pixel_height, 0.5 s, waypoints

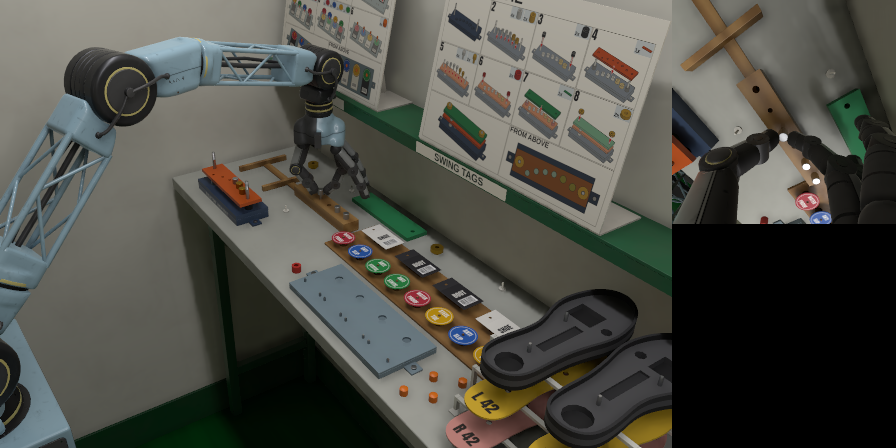R -40 721 1401, 1 100 0, 100 -1 -4, 9, tips 0 -18 176, 30 99 174, 0 14 178, -30 100 174. Base. Camera 783, 0 51 86, 100 1 0

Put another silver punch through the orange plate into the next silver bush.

R307172093500496500491t500503499i500509495m500495499r500510494
